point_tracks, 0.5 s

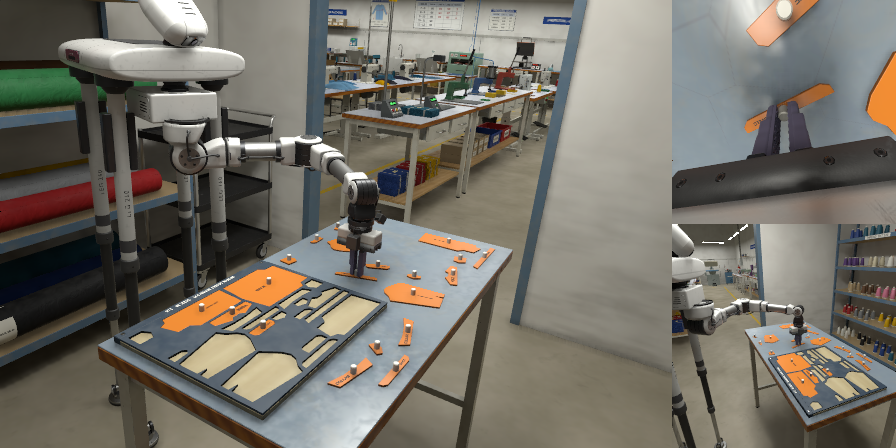R 56 127 1384, -6 94 35, 86 23 -46, 11. Base. Camera 622, 6 -93 -35
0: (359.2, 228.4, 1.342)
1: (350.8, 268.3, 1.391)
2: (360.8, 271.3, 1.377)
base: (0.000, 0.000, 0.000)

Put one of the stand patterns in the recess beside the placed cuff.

0: (356.3, 212.1, 1.311)
1: (349.9, 253.8, 1.358)
2: (356.1, 256.0, 1.347)
